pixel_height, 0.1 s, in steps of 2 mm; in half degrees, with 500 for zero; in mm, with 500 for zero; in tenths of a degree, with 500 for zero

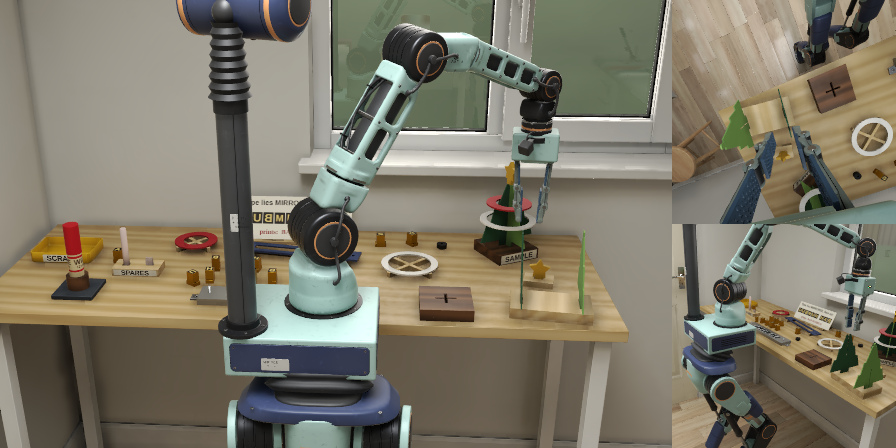R 419 619 1635, 0 100 0, -98 0 20, 32. Base. Camera 1658, 0 37 93, 100 1 0

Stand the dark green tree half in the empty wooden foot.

R528213517500500500500 B500500500
